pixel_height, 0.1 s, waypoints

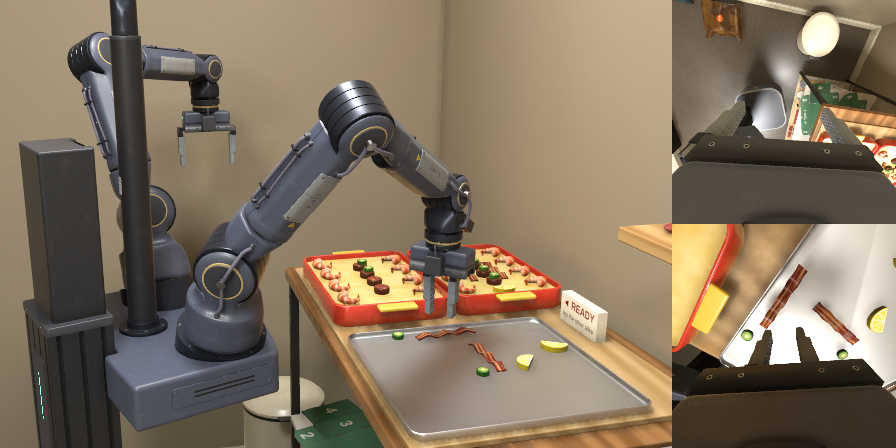R 195 518 1359, 0 100 0, 86 0 -52, 33. L -318 336 1909, 0 100 0, 95 0 31, 110. Base. Camera 601, 0 25 97, 100 0 0

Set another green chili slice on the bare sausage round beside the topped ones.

R466333069499499500500 L207159265500502500500 B500500500
